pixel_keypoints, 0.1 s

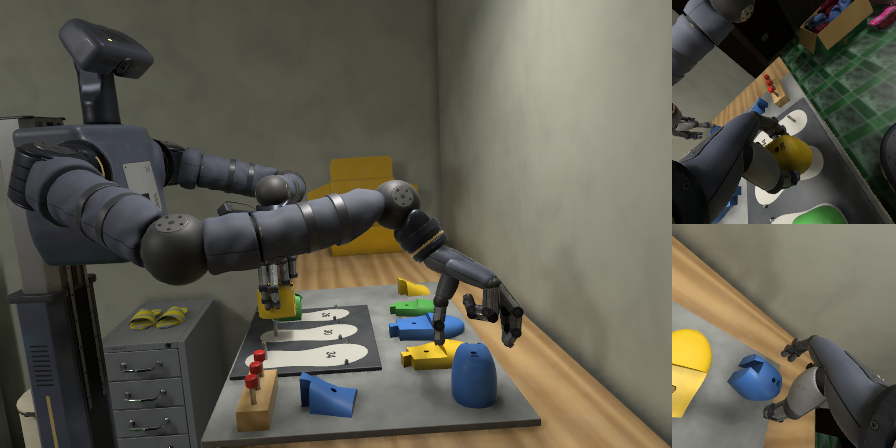R 199 163 715, 3 100 -4, 99 -4 -17, 80, tips 15 -1 124, 24 94 125, 7 94 126, -10 40 66, -21 39 59. L -123 144 966, 10 98 17, -5 -17 98, 49, tips 15 -15 124, 24 -78 125, 6 -79 125, -10 -42 56, -22 -42 51. Camera 402, -6 -98 -17

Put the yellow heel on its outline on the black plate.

R632542501t500500500i500500500m500500500r500500500l500500499 L431522501439604493437617508t503464490i498519496m500519495r500500501l500500500
